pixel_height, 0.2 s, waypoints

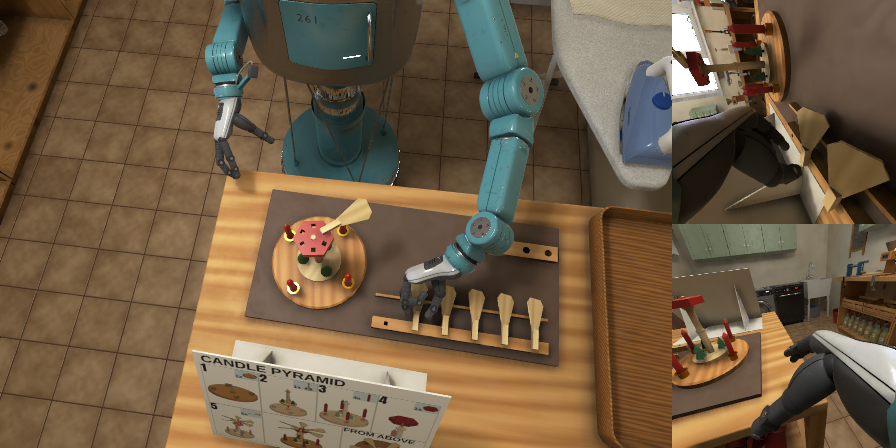R -221 948 500, 56 66 -50, -64 -4 -77, 96, tips 15 -12 123, 21 106 124, 4 106 125. L 143 964 144, -10 64 -76, 99 -4 -16, 15, tips 15 -26 125, 16 -68 125, 7 -43 74. Base. Camera 1034, -3 94 33, 100 3 0

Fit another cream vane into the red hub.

R251156086 L415314052501501500494t500497499i500503501m500500501 B500500500
